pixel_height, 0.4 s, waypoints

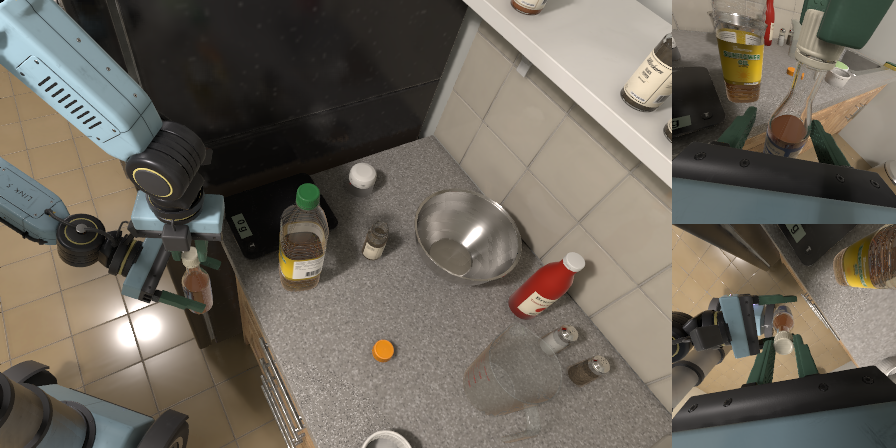R -149 615 347, -2 100 -1, 100 2 3, 27. L -138 726 347, 93 34 -15, -16 0 -99, 74. Camera 817, 10 82 56, 99 -12 0

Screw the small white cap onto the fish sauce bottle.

R189251203500500500474 L205284091501500500460
